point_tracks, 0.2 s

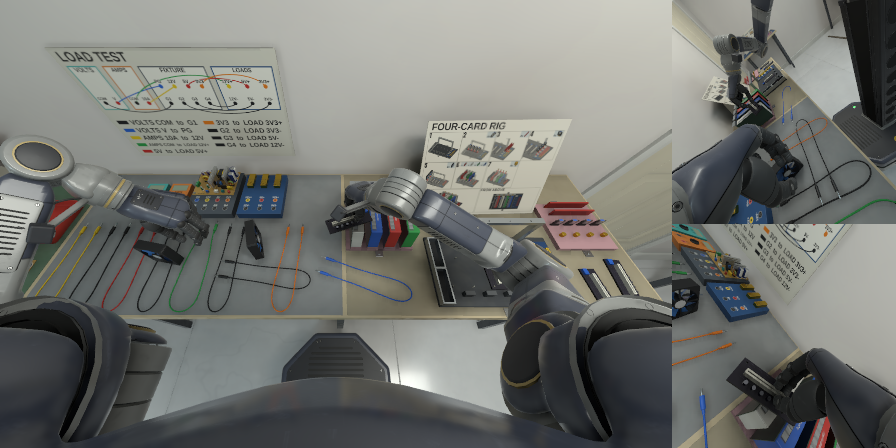R 51 -23 605, 0 53 85, -38 -78 49, 3, tips 15 38 125, 23 56 125, 6 55 125, -10 42 56, -22 42 51. L -328 32 502, 1 54 84, -100 0 1, 23, tips 15 -28 124, 24 -65 125, 6 -66 125, -10 -40 66, -21 -39 60. Base. Head 0 57. Camera 648, 0 -54 -84
0: (357.9, 184.1, 0.504)
1: (355.7, 217.6, 0.600)
2: (352.1, 211.1, 0.611)
3: (0.015, 0.038, 0.125)
4: (0.023, 0.056, 0.125)
5: (0.006, 0.055, 0.125)
6: (-0.010, 0.042, 0.056)
7: (-0.022, 0.042, 0.051)
10: (151.1, 204.6, 0.401)
11: (179.0, 237.3, 0.502)
12: (198.0, 237.2, 0.502)
13: (0.015, -0.028, 0.124)
14: (0.024, -0.065, 0.125)
15: (0.006, -0.066, 0.125)
16: (-0.010, -0.040, 0.066)
17: (-0.021, -0.039, 0.060)
base: (0.000, 0.000, 0.000)
head: (-0.001, 0.999)

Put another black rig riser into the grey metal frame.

0: (377.9, 195.9, 0.486)
1: (372.6, 228.3, 0.582)
2: (368.2, 222.7, 0.591)
3: (0.017, 0.056, 0.118)
4: (0.022, 0.048, 0.123)
5: (0.005, 0.046, 0.122)
7: (-0.021, 0.041, 0.051)
10: (151.0, 204.6, 0.401)
11: (178.9, 237.3, 0.502)
12: (197.9, 237.2, 0.502)
13: (0.015, -0.027, 0.125)
14: (0.024, -0.066, 0.125)
15: (0.006, -0.065, 0.125)
17: (-0.021, -0.039, 0.059)
head: (-0.003, 0.998)
